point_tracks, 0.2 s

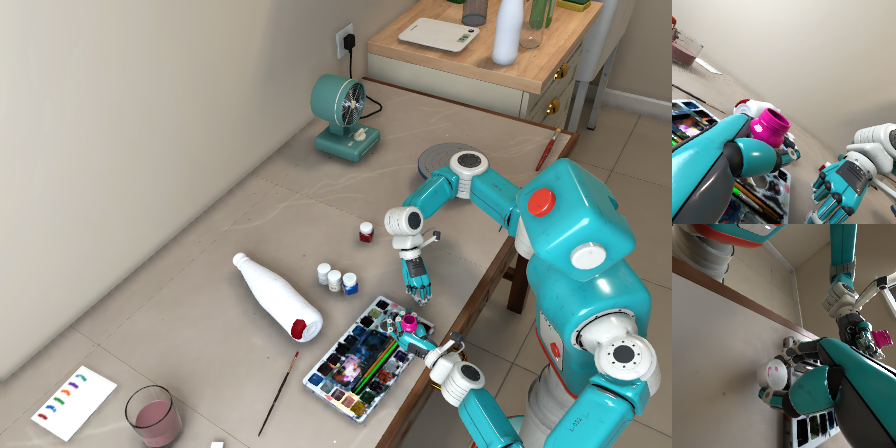R 176 147 1195, 5 73 68, 28 64 -71, 24, tips 10 14 82, 16 48 83, 4 47 82, -6 28 38, -14 27 34. L 137 166 1074, -2 -74 67, 100 -1 1, 0, tips 10 -29 82, 14 -35 77, 3 -22 55, -9 -63 80, -18 -63 71. Camera 966, -7 -72 -69
0: (422.0, 253.5, 1.113)
1: (415.1, 285.8, 1.210)
2: (423.1, 301.1, 1.179)
3: (0.010, 0.014, 0.082)
4: (0.016, 0.048, 0.083)
5: (0.004, 0.047, 0.082)
6: (-0.006, 0.028, 0.038)
7: (-0.014, 0.027, 0.034)
10: (415.1, 369.8, 0.994)
11: (413.2, 311.3, 1.074)
12: (402.6, 311.5, 1.074)
13: (0.010, -0.029, 0.082)
14: (0.014, -0.035, 0.077)
15: (0.003, -0.022, 0.055)
16: (-0.009, -0.063, 0.080)
17: (-0.018, -0.063, 0.071)

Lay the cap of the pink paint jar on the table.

0: (422.5, 258.5, 1.122)
1: (416.6, 292.5, 1.214)
2: (421.9, 302.7, 1.194)
3: (0.011, 0.021, 0.081)
4: (0.015, 0.044, 0.083)
5: (0.005, 0.045, 0.082)
7: (-0.014, 0.027, 0.035)
10: (415.1, 369.9, 0.994)
11: (413.2, 311.3, 1.074)
12: (402.6, 311.5, 1.074)
13: (0.014, -0.056, 0.069)
14: (0.013, -0.025, 0.072)
15: (0.003, -0.020, 0.045)
16: (-0.009, -0.062, 0.081)
17: (-0.018, -0.064, 0.070)
